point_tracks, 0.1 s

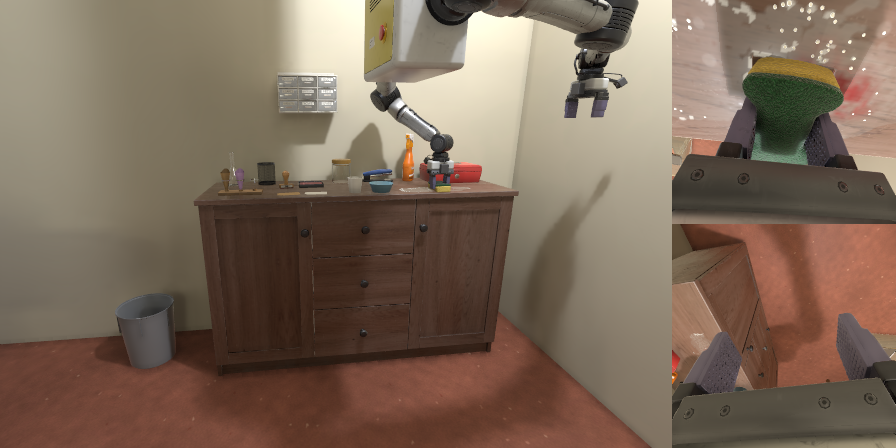R 805 -358 1139, 0 96 27, 17 27 -95, 94. L 432 -161 1467, 2 96 28, 99 -5 12, 46. Base. Camera 1067, 0 -96 -27
0: (589.7, 73.1, 1.106)
1: (568.5, 113.4, 1.193)
2: (598.0, 112.4, 1.085)
10: (440.0, 155.5, 1.434)
11: (445.6, 184.3, 1.471)
12: (430.6, 184.9, 1.464)
base: (0.000, 0.000, 0.000)

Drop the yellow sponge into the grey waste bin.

0: (589.5, 73.3, 1.106)
1: (568.3, 113.6, 1.192)
2: (597.8, 112.6, 1.084)
10: (434.2, 156.5, 1.432)
11: (439.4, 185.3, 1.469)
12: (424.9, 185.8, 1.461)
